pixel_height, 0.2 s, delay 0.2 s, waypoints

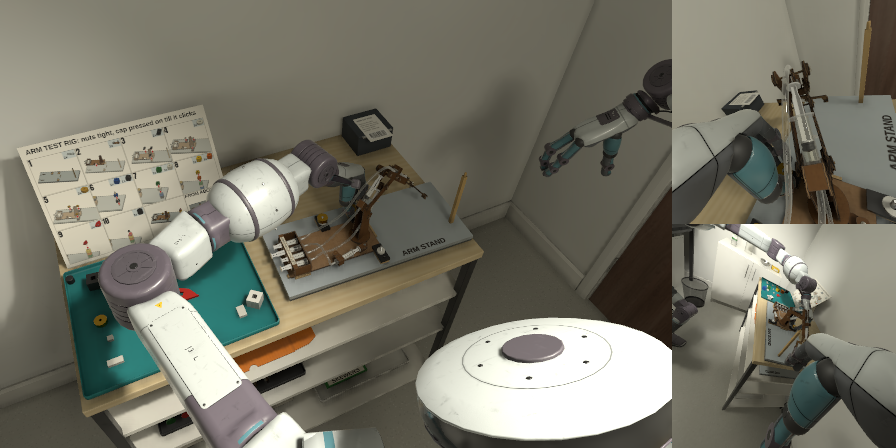R 605 791 902, -1 100 0, -100 -1 -1, 119, tips 21 -14 152, 30 130 154, 6 130 155. L 81 952 916, 18 98 -8, -41 0 -91, 17, tips 23 -37 153, 32 -74 153, 8 -76 153. Base. Camera 1015, 3 75 67, 100 -4 0

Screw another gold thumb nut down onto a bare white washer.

R576168222500500500500t500500500i500500500m500500500 L353205062500532500485t500477493i500505498m500510497 B500500500
